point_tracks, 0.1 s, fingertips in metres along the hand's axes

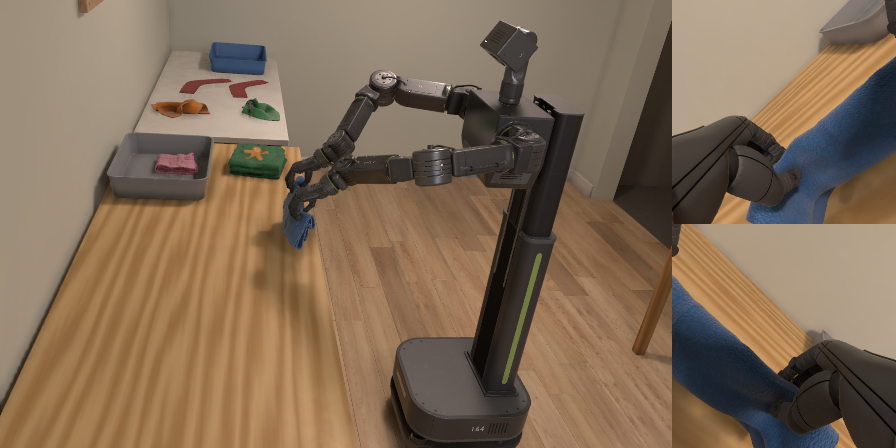R -126 -109 2010, -29 86 41, -95 -21 -24, 7, tips 11 33 103, 20 52 106, 3 52 106, -11 48 104, -23 47 92. L -105 -26 1856, -29 86 41, 95 21 24, 5, tips 19 -37 102, 16 -56 106, 4 -52 105, -11 -47 103, -23 -48 92. Base. Camera 964, 10 -89 -46
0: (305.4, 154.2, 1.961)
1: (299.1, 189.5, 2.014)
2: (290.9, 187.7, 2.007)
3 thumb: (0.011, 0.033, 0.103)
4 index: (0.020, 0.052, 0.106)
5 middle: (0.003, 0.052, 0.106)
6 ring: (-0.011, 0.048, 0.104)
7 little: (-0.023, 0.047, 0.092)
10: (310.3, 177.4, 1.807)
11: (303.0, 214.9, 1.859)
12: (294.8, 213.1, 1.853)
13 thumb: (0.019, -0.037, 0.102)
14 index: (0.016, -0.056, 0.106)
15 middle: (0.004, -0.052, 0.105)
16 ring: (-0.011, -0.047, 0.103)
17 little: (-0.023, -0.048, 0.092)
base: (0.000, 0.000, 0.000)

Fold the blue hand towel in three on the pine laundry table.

0: (308.5, 162.8, 1.975)
1: (301.0, 197.4, 2.027)
2: (294.9, 196.1, 2.022)
3 thumb: (0.017, 0.061, 0.088)
4 index: (0.017, 0.033, 0.099)
5 middle: (0.003, 0.042, 0.102)
6 ring: (-0.011, 0.044, 0.102)
10: (313.5, 186.3, 1.820)
11: (305.1, 223.0, 1.873)
12: (298.5, 221.5, 1.868)
13 thumb: (0.017, -0.059, 0.089)
14 index: (0.017, -0.034, 0.098)
15 middle: (0.004, -0.044, 0.101)
16 ring: (-0.010, -0.047, 0.102)
